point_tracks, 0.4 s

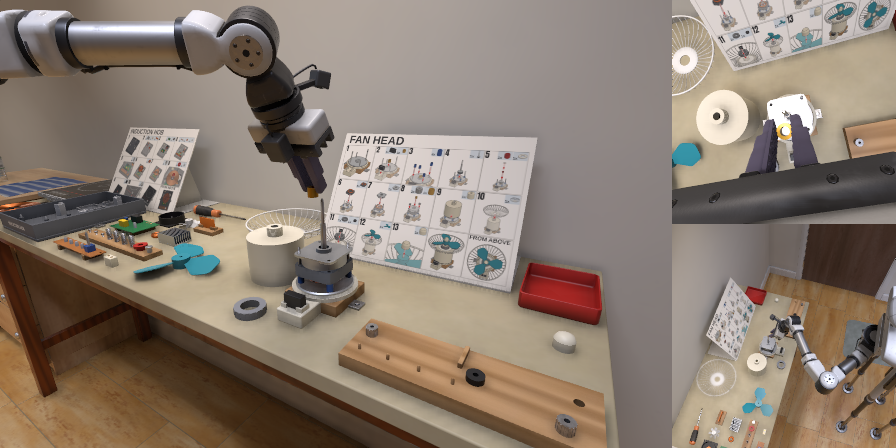R -37 -65 584, 29 68 68, 84 15 -51, 16. Base. Camera 1140, -3 -95 -32
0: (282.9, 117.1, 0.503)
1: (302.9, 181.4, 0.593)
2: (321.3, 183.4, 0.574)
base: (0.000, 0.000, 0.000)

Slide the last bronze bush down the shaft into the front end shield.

0: (289.0, 116.9, 0.512)
1: (311.8, 180.5, 0.599)
2: (322.0, 181.7, 0.588)
